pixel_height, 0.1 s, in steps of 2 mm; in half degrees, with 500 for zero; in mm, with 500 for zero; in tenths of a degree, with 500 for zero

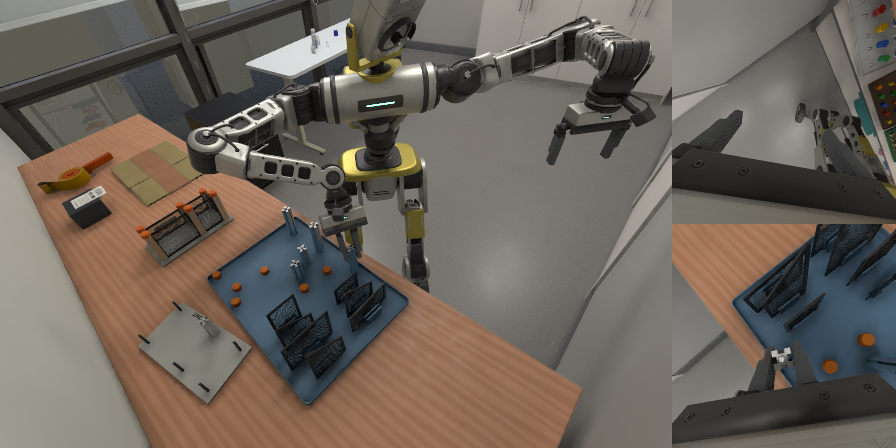R -45 641 529, 14 87 -48, -96 0 -29, 23. L 501 482 634, 0 100 0, -100 0 -3, 110. Base. Camera 1551, -9 70 71, 99 13 0

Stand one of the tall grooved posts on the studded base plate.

R351254455500500500477 B500500500
